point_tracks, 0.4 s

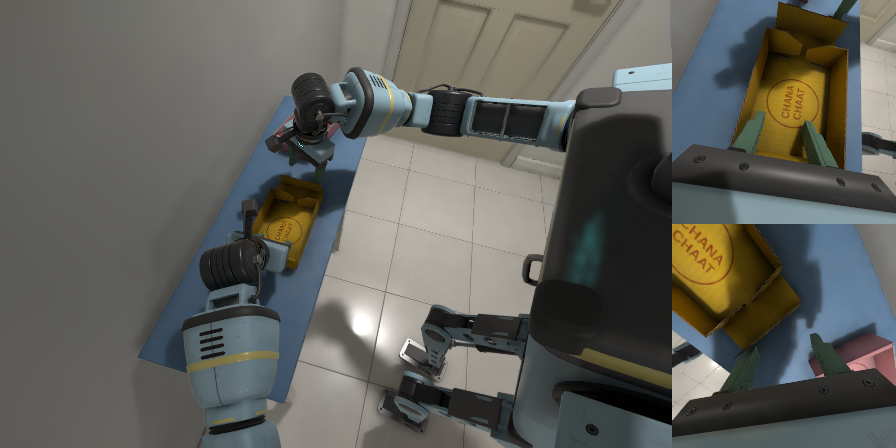R -74 -129 767, -15 48 86, -74 -64 23, 71. L -136 40 691, 11 -12 99, 96 26 -8, 52. Base. Camera 635, 7 -52 -85
0: (308.2, 133.5, 0.664)
1: (317.9, 181.1, 0.757)
2: (290.9, 158.5, 0.778)
10: (252.1, 253.0, 0.572)
11: (288.1, 245.7, 0.688)
12: (256.7, 237.0, 0.693)
base: (0.000, 0.000, 0.000)

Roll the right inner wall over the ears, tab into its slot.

0: (309.3, 129.8, 0.647)
1: (314.9, 181.2, 0.736)
2: (291.8, 155.1, 0.762)
10: (254.6, 256.3, 0.587)
11: (289.6, 249.1, 0.702)
12: (258.9, 240.7, 0.708)
